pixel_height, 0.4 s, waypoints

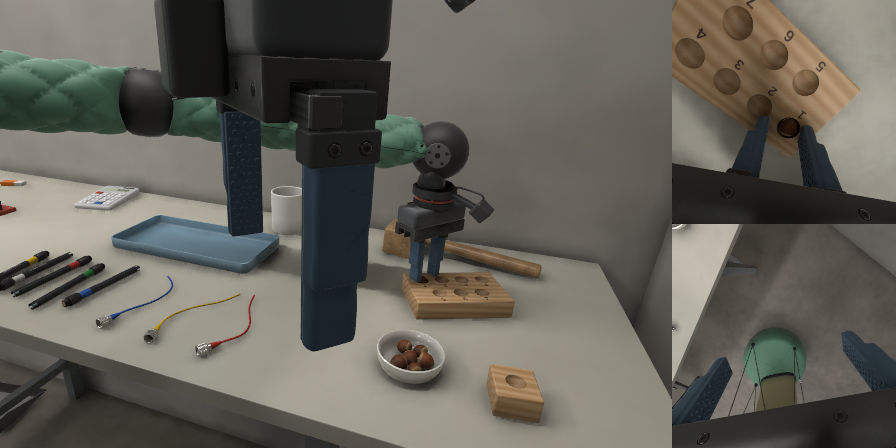R -26 94 196, 0 100 0, 44 0 -90, 110. L 165 338 655, 0 100 0, -85 0 -53, 31. Camera 387, 1 36 93, 100 -4 0

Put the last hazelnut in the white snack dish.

R276252293500500500500 L423273044500500500481
